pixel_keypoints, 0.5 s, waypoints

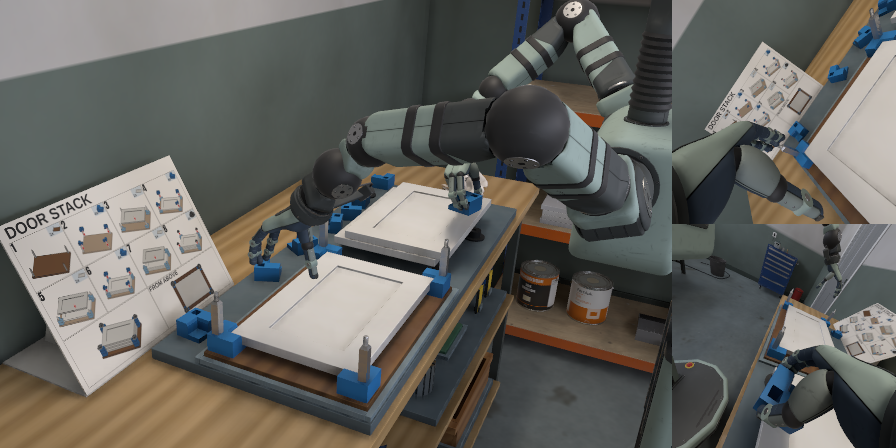R 290 -49 1477, 27 95 14, -68 29 -67, 46, tips 13 9 105, 20 68 105, 5 68 105, -9 36 47. L -76 63 1083, -3 92 40, 83 25 -50, 81, tips 13 11 103, 18 -87 105, 3 -89 105, -10 -90 102. Base. Camera 716, 3 -91 -41

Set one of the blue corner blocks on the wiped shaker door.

R598404407619483414609497414t502524496i499487498m500488497r500500500 L451452500t500500500i500498499m500500500r500500500 B500500500
